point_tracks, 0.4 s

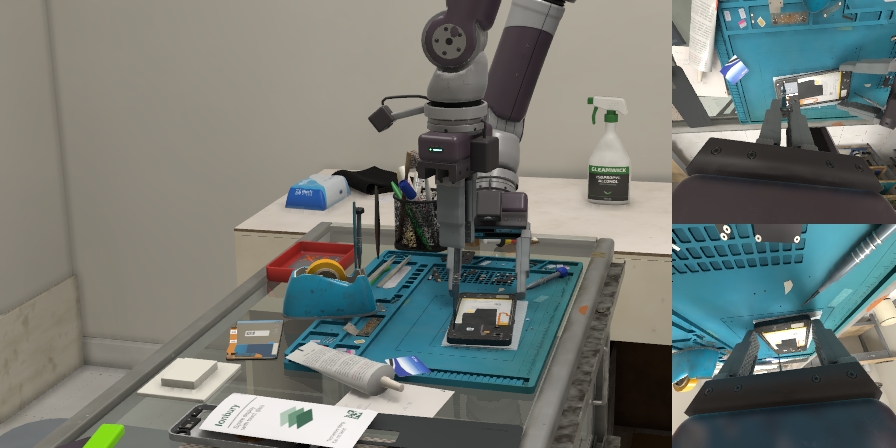R 193 80 1428, -9 93 -36, 98 2 -19, 74. L 139 11 1283, 4 96 26, 54 -24 81, 14. Base. Camera 486, -3 -96 -26
0: (490.0, 198.5, 1.471)
1: (449.2, 284.2, 1.437)
2: (523.7, 286.6, 1.419)
10: (454.9, 129.8, 1.252)
11: (462.5, 229.3, 1.297)
12: (449.3, 236.7, 1.270)
base: (0.000, 0.000, 0.000)

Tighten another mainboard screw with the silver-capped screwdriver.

0: (490.0, 198.8, 1.471)
1: (451.6, 284.5, 1.436)
2: (521.1, 286.7, 1.420)
10: (454.8, 131.7, 1.252)
11: (459.8, 232.6, 1.292)
12: (452.0, 237.0, 1.276)
